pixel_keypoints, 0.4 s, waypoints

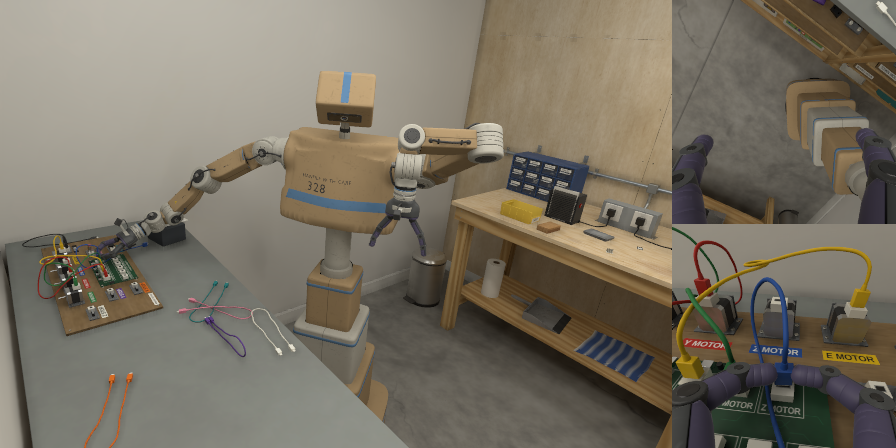R -874 116 1583, -71 54 -45, -67 -32 68, 10, tips 0 -14 130, 0 13 130. L 176 65 1234, -6 92 38, -95 -17 26, 126, tips 0 75 146, 0 -74 147. Base. Camera 814, 6 -92 -38

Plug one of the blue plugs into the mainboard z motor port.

R292521501263549504261547499t500515490i500476483 L565474500 B500500500
